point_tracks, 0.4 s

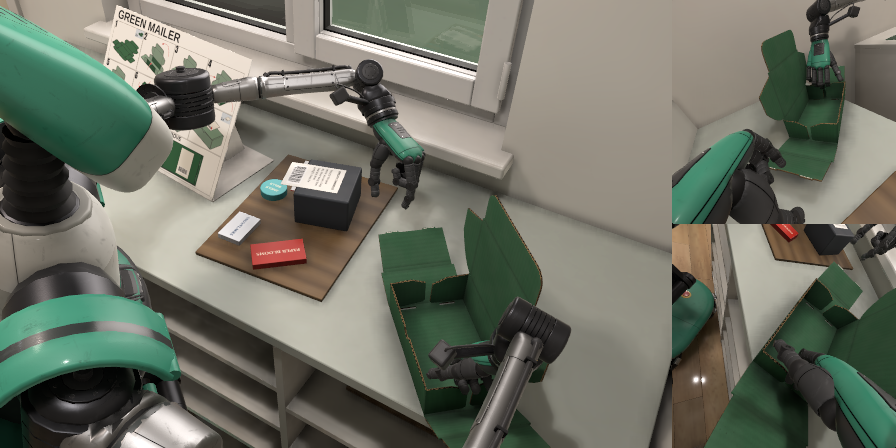R 199 261 877, 7 92 39, -20 -38 91, 0, tips 65 96 80, 23 80 105, 4 84 111, -14 79 105, -32 69 91. L 101 -51 1154, -14 93 35, -77 -32 55, 34, tips 14 -13 124, 15 -80 125, 6 -43 74, -10 -40 66, -22 -40 59. Base. Camera 1618, 1 -75 -66
0: (480.2, 337.1, 0.830)
1: (481.0, 414.6, 0.868)
2: (475.2, 405.3, 0.886)
3: (0.065, 0.096, 0.080)
4: (0.023, 0.080, 0.105)
5: (0.004, 0.084, 0.111)
6: (-0.014, 0.079, 0.105)
7: (-0.032, 0.069, 0.091)
10: (401.6, 131.2, 1.113)
11: (378.0, 190.8, 1.169)
12: (402.0, 199.6, 1.140)
13: (0.014, -0.013, 0.124)
14: (0.015, -0.080, 0.125)
15: (0.006, -0.043, 0.074)
16: (-0.010, -0.040, 0.066)
17: (-0.022, -0.040, 0.059)
base: (0.000, 0.000, 0.000)

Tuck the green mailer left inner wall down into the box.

0: (480.4, 341.6, 0.837)
1: (480.8, 419.8, 0.872)
2: (475.0, 410.8, 0.890)
4: (0.024, 0.082, 0.106)
5: (0.004, 0.085, 0.112)
6: (-0.015, 0.082, 0.107)
10: (401.4, 130.7, 1.122)
11: (377.4, 190.4, 1.176)
12: (401.7, 198.8, 1.147)
13: (0.015, -0.013, 0.124)
14: (0.015, -0.081, 0.125)
17: (-0.021, -0.040, 0.059)
